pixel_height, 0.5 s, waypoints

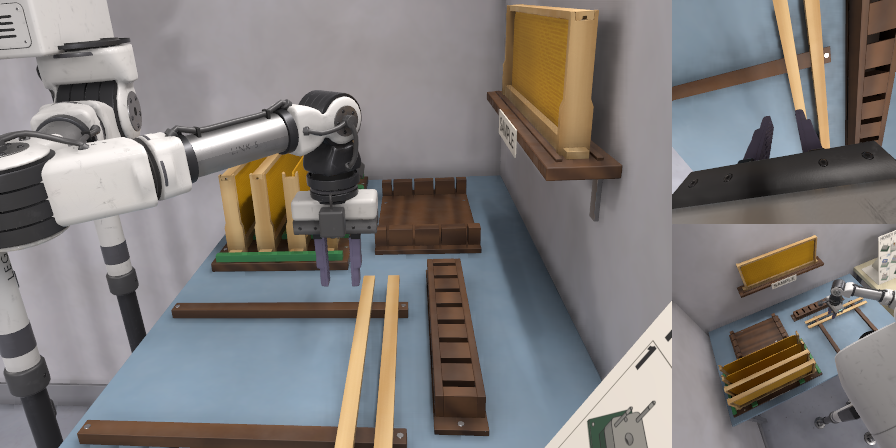R -21 359 714, 0 100 0, 99 1 -12, 32. Base. Camera 458, -3 36 93, 100 7 0

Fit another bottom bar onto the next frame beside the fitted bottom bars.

R357333054499500500500 B500500500
